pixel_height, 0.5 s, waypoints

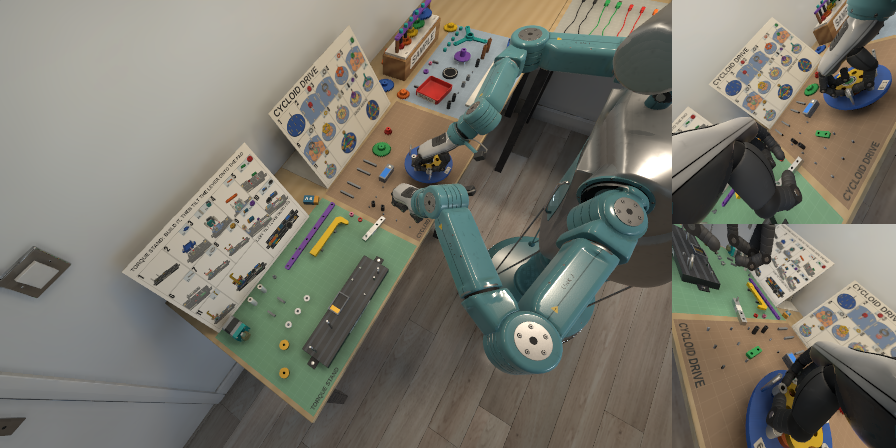R 166 858 627, -4 100 -5, -99 -4 11, 6, tips 18 31 106, 18 59 108, 6 44 65. L 84 790 449, 0 100 0, 63 0 -78, 9, tips 17 -30 106, 18 -65 108, 6 -43 74. Base. Camera 916, -11 87 47, 99 13 0

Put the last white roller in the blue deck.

R427170058500500500507t499495499i499506500m500499509 Lt500501500i500500500m500500499 B500500500
